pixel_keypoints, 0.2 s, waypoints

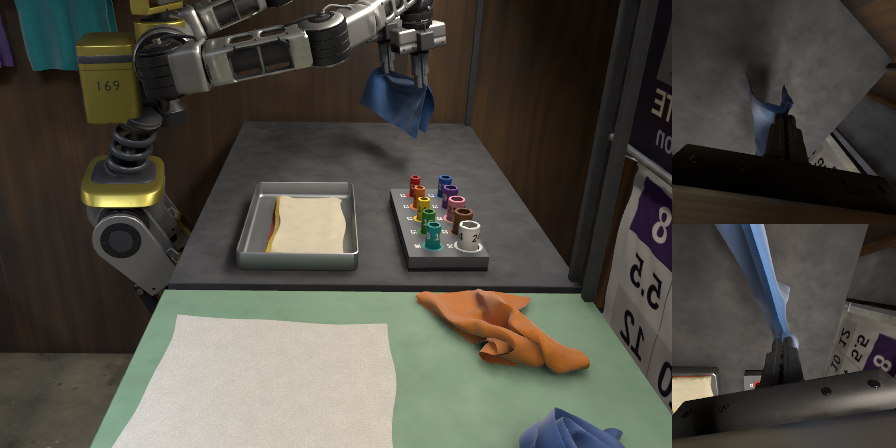R 188 -316 1404, 12 88 46, 93 -27 26, 2. L 127 -385 1558, 12 88 47, 93 -26 25, 2. Base. Camera 507, 1 -91 -42

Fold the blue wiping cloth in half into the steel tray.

R588205480587291482597286485 L544192478552266481547268481 B500500500
